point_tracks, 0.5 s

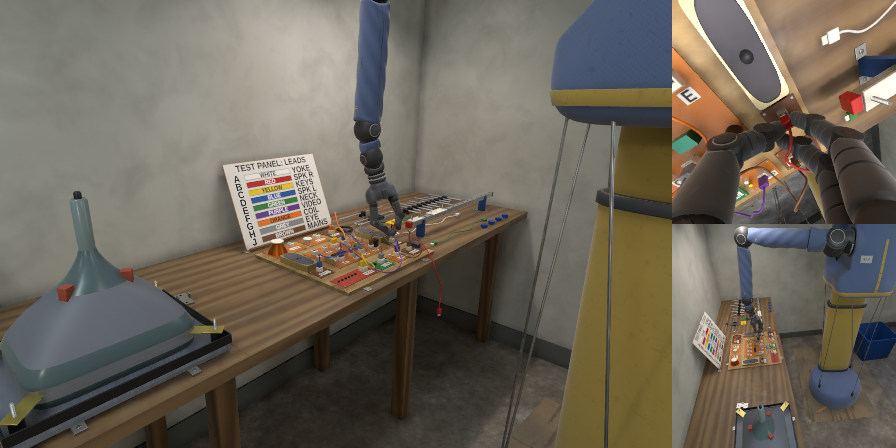R 191 22 1474, 27 94 22, 94 -31 16, 0, tips 0 -9 175, 15 16 179, -15 0 174. Base. Camera 1232, 0 -96 -29
0: (381.1, 196.7, 1.447)
1: (387.0, 230.2, 1.472)
2: (392.3, 228.4, 1.476)
3: (0.000, -0.009, 0.175)
4: (0.015, 0.016, 0.179)
5: (-0.015, 0.000, 0.174)
base: (0.000, 0.000, 0.000)

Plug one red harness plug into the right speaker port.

0: (381.3, 198.7, 1.448)
1: (387.3, 232.1, 1.473)
2: (392.5, 230.3, 1.476)
3: (0.000, 0.014, 0.162)
4: (0.015, -0.010, 0.168)
5: (-0.015, -0.010, 0.169)
